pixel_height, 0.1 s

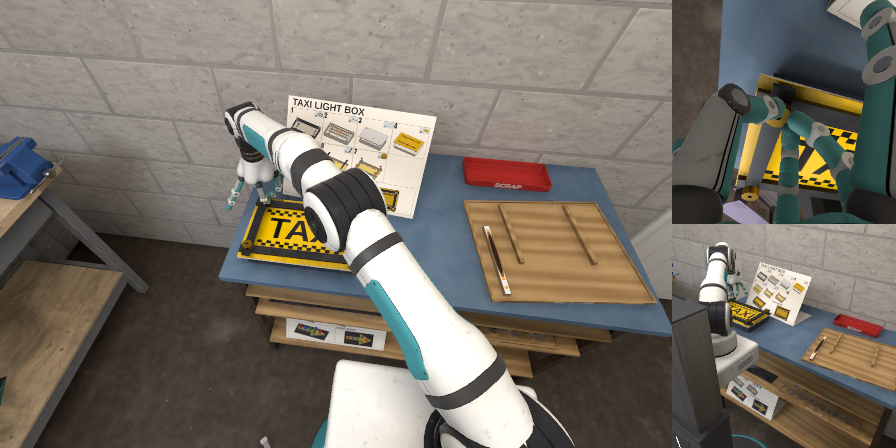R -204 704 633, 1 100 0, 71 0 -71, 11, tips 0 -12 143, 89 -29 145, 7 9 143, -4 17 145, -100 -32 140. Base. Head 8 53. Camera 796, 0 80 60, 100 0 0

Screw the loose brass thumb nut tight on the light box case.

R263195088500499501502t500495501i512495493m504505502r495498499l493498495 E500500
